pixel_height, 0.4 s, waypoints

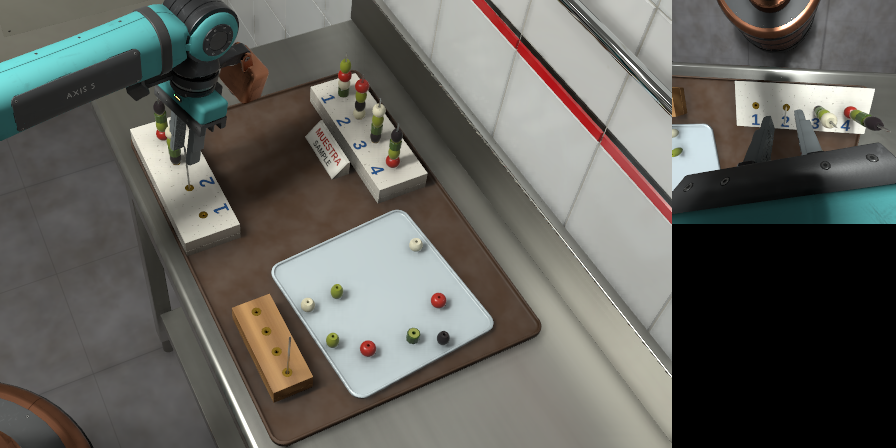R -175 1000 905, -15 98 -13, -67 0 74, 28. Camera 1132, 4 79 61, 100 -5 0

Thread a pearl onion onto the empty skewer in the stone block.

R184140151500501500500
